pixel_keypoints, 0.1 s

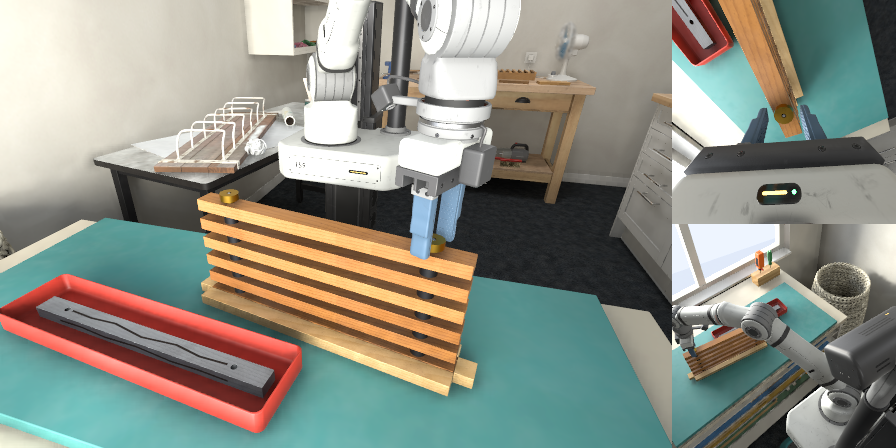R 112 16 442, -1 89 45, 68 -32 66, 46. Base. Camera 429, 1 -89 -45

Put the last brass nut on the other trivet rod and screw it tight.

R614324474577507457617471496
